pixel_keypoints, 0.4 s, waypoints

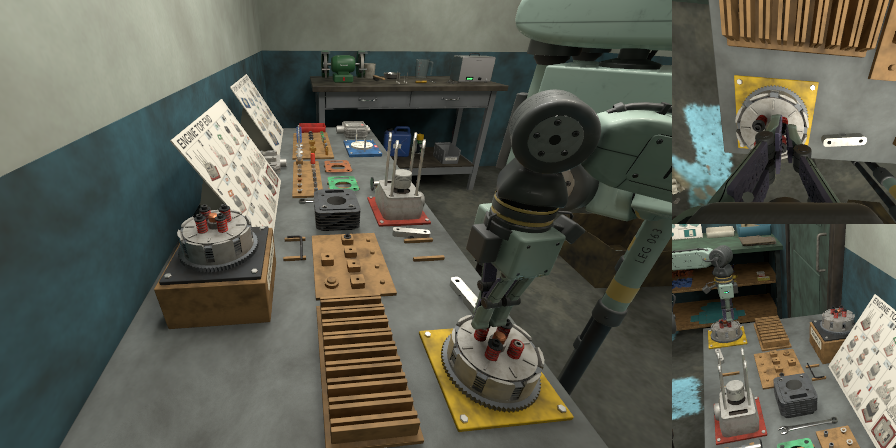R 206 120 438, -1 86 51, -17 -50 85, 5. Base. Camera 431, 1 -86 -51

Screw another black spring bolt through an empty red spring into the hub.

R674524503647639512653627492 B500500500
